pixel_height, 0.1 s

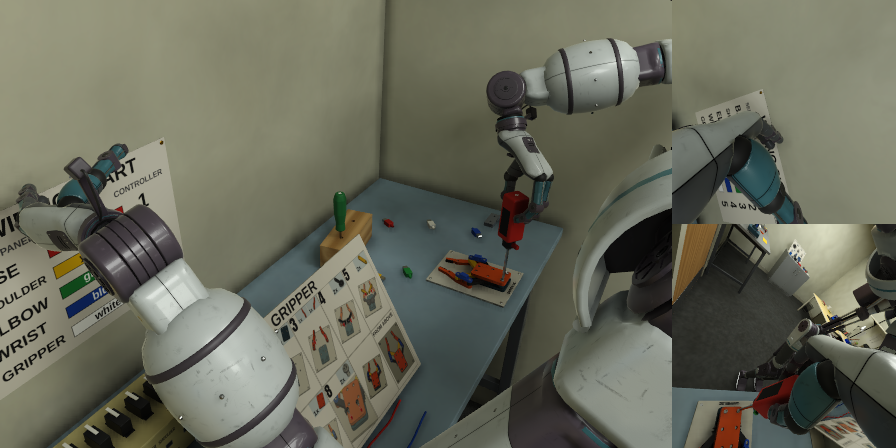R 390 648 1111, -21 97 -11, 47 0 -88, 35, tips 27 29 153, 30 85 154, 5 83 154. L -366 372 734, -14 -9 99, 90 -43 9, 119, tips 21 14 152, 30 -130 154, 6 -130 154. Base. Camera 868, 0 52 85, 100 0 0

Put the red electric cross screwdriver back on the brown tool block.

R516209221500500500485t498535489i500479494m501487495 L073175496t500500500i500500500m500500500 B500500500
